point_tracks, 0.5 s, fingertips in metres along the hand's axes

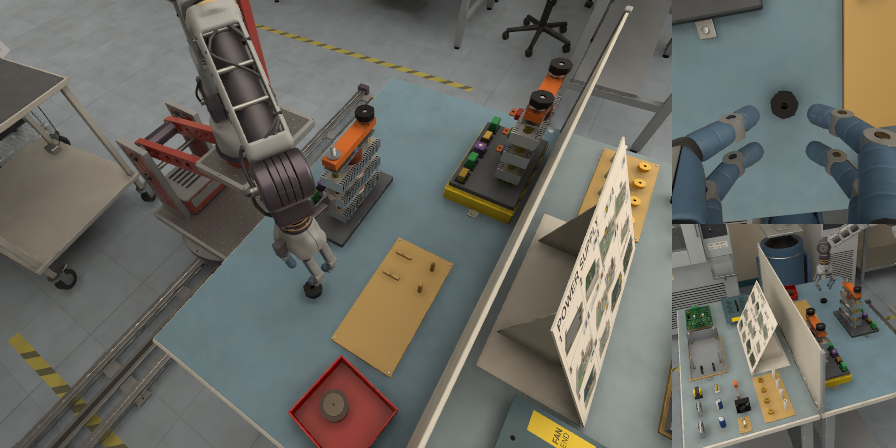R -55 80 741, 8 57 82, 75 50 -43, 40, tips 19 -28 146, 18 28 147, -18 28 146, -18 -27 147. Camera 766, -8 -57 -82
0: (297.1, 229.8, 0.643)
1: (296.6, 255.2, 0.754)
2: (318.2, 271.7, 0.728)
3 thumb: (0.019, -0.028, 0.146)
4 index: (0.018, 0.028, 0.147)
5 middle: (-0.018, 0.028, 0.146)
6 ring: (-0.018, -0.027, 0.147)

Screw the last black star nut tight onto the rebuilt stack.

0: (299.8, 247.4, 0.681)
1: (298.2, 270.4, 0.790)
2: (320.8, 284.0, 0.768)
3 thumb: (0.019, -0.028, 0.147)
5 middle: (-0.018, 0.028, 0.147)
